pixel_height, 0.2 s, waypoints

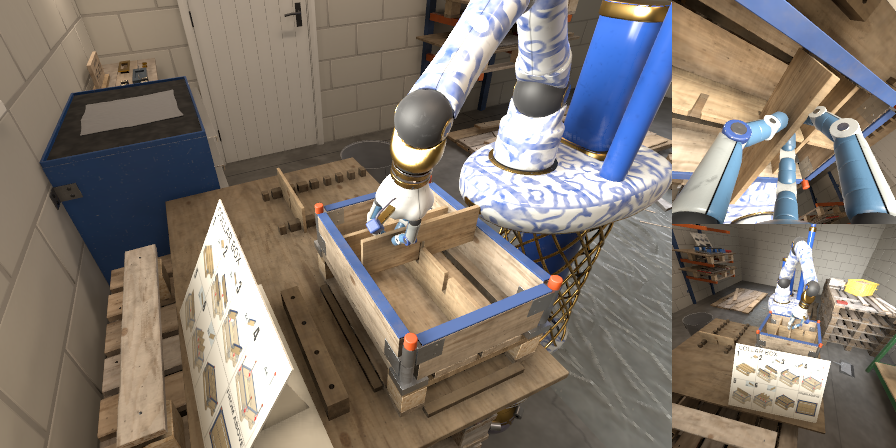R 89 442 539, -6 97 23, -38 -24 89, 16, tips 0 -4 146, 16 15 150, -17 15 150. Base. Camera 823, -3 60 80, 100 4 0

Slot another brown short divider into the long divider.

R394245360500500500485t500517489i495487496m506487496
